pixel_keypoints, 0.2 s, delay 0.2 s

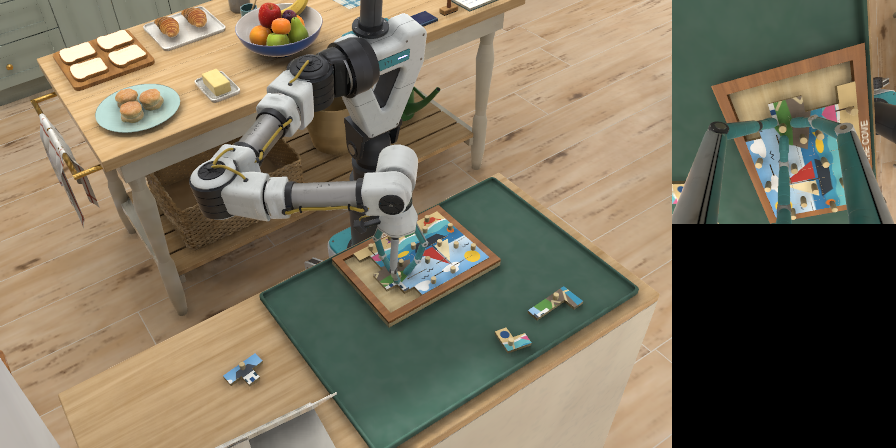R 137 107 1548, 7 72 69, 22 -68 70, 23, tips 0 -18 199, 16 9 199, -16 9 199. Base. Camera 1193, -7 -72 -69

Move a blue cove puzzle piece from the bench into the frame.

R557502486556574486560550489t500499500i501501501m498501500 B500500500
